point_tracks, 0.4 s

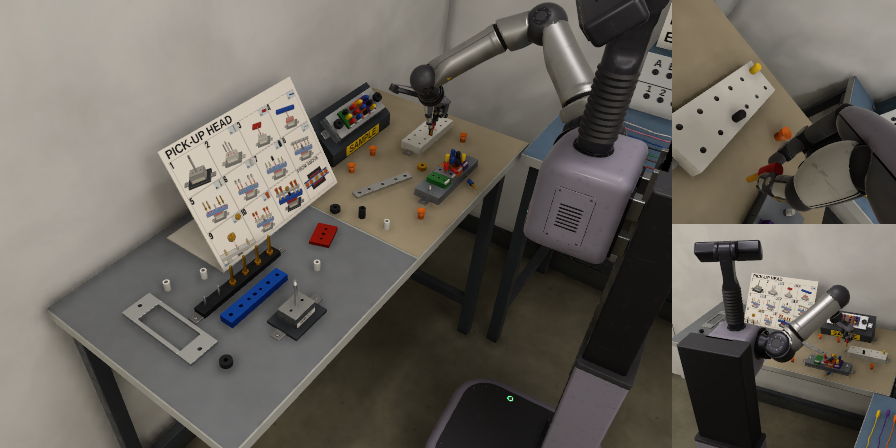R 259 -269 1652, -1 75 66, 60 -52 60, 1, tips 12 30 104, 13 50 105, 6 37 55, -9 35 49. Base. Camera 1833, 0 -76 -65
0: (436.5, 82.5, 1.573)
1: (429.4, 124.5, 1.645)
2: (433.4, 121.3, 1.658)
3: (0.012, 0.030, 0.104)
4: (0.013, 0.050, 0.105)
5: (0.006, 0.037, 0.055)
6: (-0.009, 0.035, 0.049)
base: (0.000, 0.000, 0.000)

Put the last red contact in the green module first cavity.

0: (448.3, 105.6, 1.486)
1: (440.5, 148.9, 1.558)
2: (444.4, 145.4, 1.570)
3: (0.013, 0.037, 0.102)
4: (0.014, 0.044, 0.103)
5: (0.005, 0.037, 0.056)
6: (-0.009, 0.034, 0.049)
